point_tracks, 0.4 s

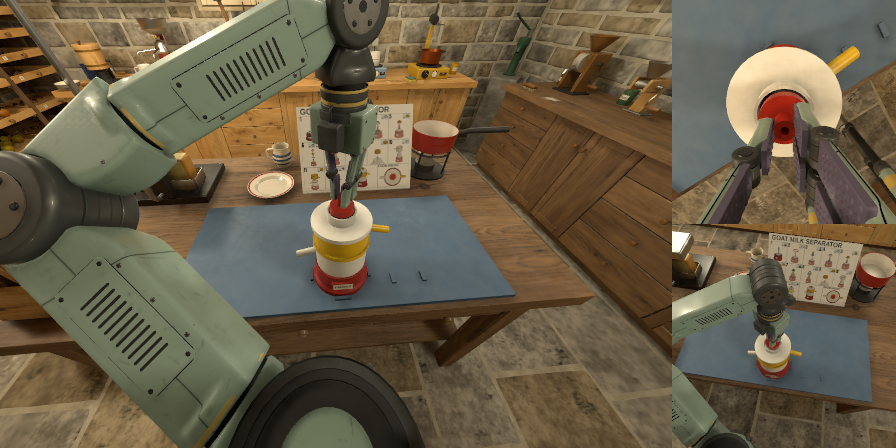R 11 -59 412, 0 71 70, 87 35 -35, 15. Base. Head -5 45. Camera 529, 0 -71 -71
0: (342.5, 124.6, 0.328)
1: (332.6, 188.2, 0.418)
2: (349.5, 194.0, 0.406)
base: (0.000, 0.000, 0.000)
head: (-0.086, 0.785)

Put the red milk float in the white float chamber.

0: (342.1, 137.3, 0.341)
1: (336.1, 197.4, 0.430)
2: (345.5, 200.7, 0.422)
